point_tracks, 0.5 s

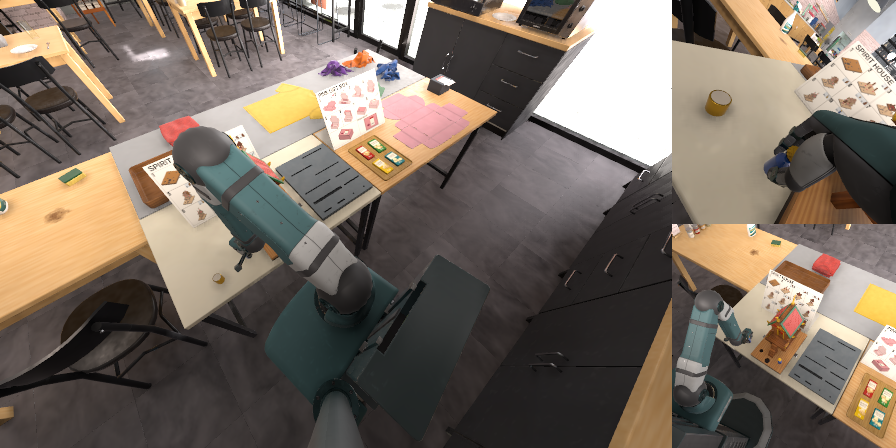R -360 118 901, 0 53 85, -83 -48 30, 18, tips 15 29 124, 21 61 126, 4 62 125. Base. Head -51 58. Camera 864, 0 -53 -85
0: (233.4, 238.3, 0.799)
1: (248.2, 254.9, 0.895)
2: (241.5, 250.1, 0.906)
3: (0.015, 0.029, 0.124)
4: (0.021, 0.061, 0.126)
5: (0.004, 0.062, 0.125)
base: (0.000, 0.000, 0.000)
head: (-0.886, 1.012)

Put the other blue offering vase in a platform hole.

0: (232.8, 237.8, 0.795)
1: (246.4, 253.5, 0.893)
2: (242.3, 250.6, 0.900)
3: (0.017, 0.044, 0.120)
4: (0.020, 0.051, 0.123)
5: (0.004, 0.059, 0.123)
head: (-0.885, 1.012)
